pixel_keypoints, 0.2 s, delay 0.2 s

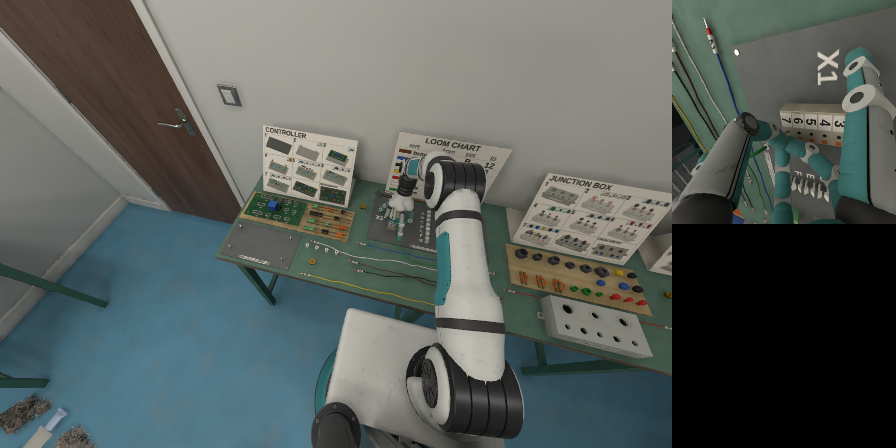R 253 0 1035, -8 80 59, 97 -8 25, 0, tips 0 -5 131, 99 -32 140, 5 5 132, -7 6 132, -98 -32 140. Base. Camera 1760, 0 -55 -83

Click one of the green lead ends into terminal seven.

R565461499t500507495i499500501m494494494r507494493l501500501 B500500500
